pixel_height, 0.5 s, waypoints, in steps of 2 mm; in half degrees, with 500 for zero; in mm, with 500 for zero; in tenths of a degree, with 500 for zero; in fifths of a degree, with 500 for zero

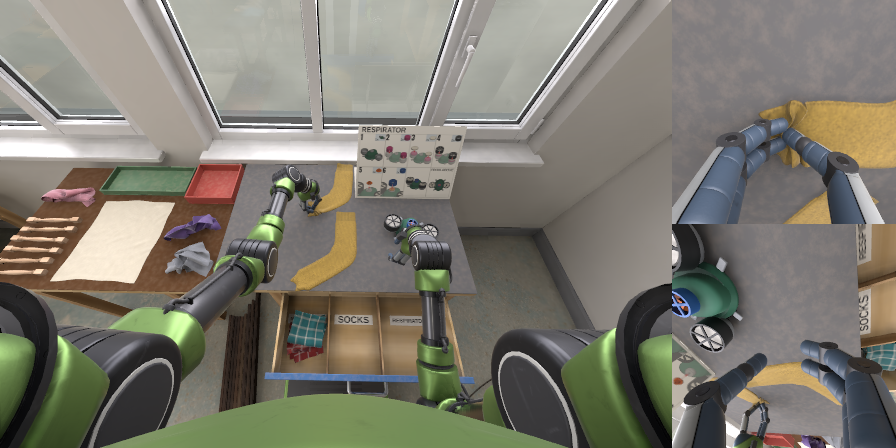R 201 720 362, -20 95 24, -30 17 -94, 36, tips 0 -27 145, 12 26 146, -12 26 146. L -105 823 608, 1 100 1, 86 -1 51, 0, tips 0 7 145, 12 -4 146, -12 -4 146. Base. Head 0 57. Camera 1601, 0 84 54, 100 0 0

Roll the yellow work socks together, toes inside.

R395248441500500500501t500500500i500500500m500500500 L312201409499501501500t500477487i500518490m500519490 B500500500
